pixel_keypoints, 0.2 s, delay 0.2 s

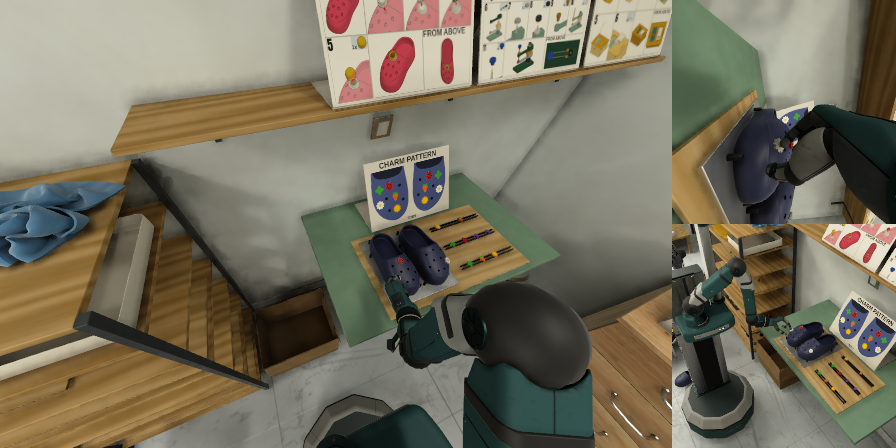R 216 207 748, 44 -2 90, -49 -84 22, 18, tips 15 25 124, 14 71 125, 6 43 74. Base. Head 70 50. Camera 1619, 0 -64 -77

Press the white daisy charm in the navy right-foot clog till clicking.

R558600475568593479563581478t500500500i501497500m500500500
